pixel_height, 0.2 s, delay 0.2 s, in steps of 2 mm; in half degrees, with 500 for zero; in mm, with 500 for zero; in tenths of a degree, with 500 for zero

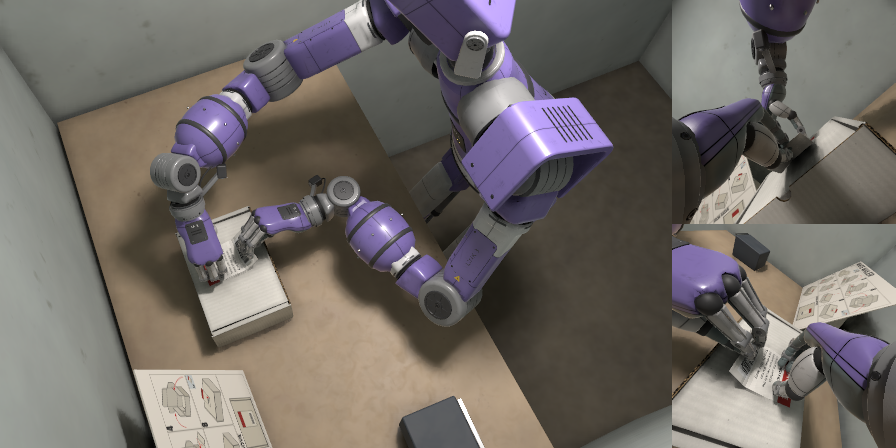R -246 1193 509, 0 100 2, 33 2 -94, 24, tips 15 27 124, 21 66 125, 4 66 125, -13 67 121. L -186 1180 536, -64 64 -43, 64 75 16, 0, tips 15 -41 123, 20 -52 125, 3 -50 125, -12 -45 120. Base. Camera 2092, 0 90 44, 100 0 0

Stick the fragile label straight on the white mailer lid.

R216261445499500500501t500500500i499500501m500500500 L245244456t502487495i500509496m501505497r500500500 B500500500
